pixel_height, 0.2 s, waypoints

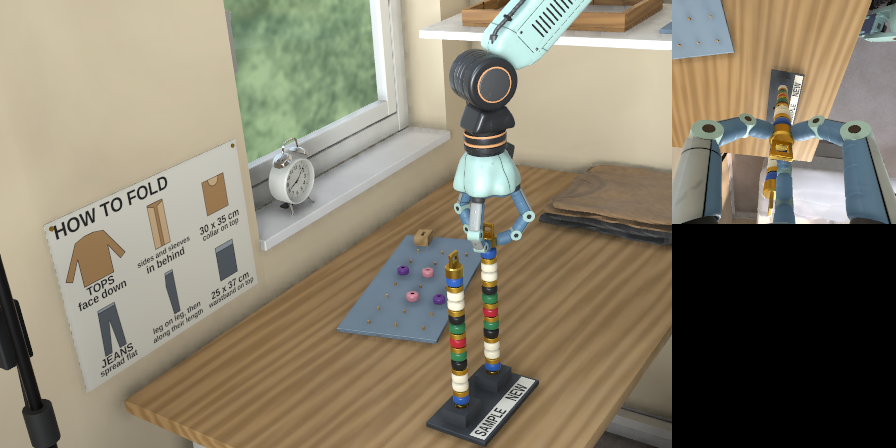R 170 566 1168, 1 100 0, 53 0 -85, 20, tips 0 -21 132, 14 9 132, -14 9 132. Base. Camera 817, -4 40 92, 99 10 0

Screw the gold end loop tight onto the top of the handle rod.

R488244252500554500485t500504498i495497496m506496496 B500500500
